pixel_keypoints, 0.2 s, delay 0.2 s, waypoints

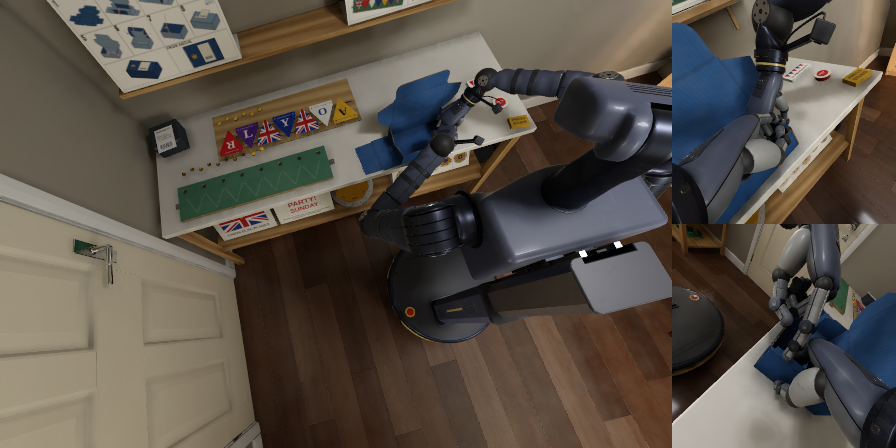R 436 -351 1168, 13 34 93, -89 45 -4, 4, tips 16 39 123, 21 59 123, 5 57 123, -12 55 121, -27 59 109. L 417 -280 1092, 39 28 88, -10 96 -26, 0, tips 33 -78 94, 31 -112 120, 6 -40 64, -10 -37 59, -22 -38 54. Base. Camera 1806, -10 -31 -94

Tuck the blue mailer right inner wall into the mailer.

R618334508612365506609367507t503516494i499491498m500495499r500498499l500501500 L610358513612391510612383511t500499500i495506502m500500500r500500501l500500501 B500500500
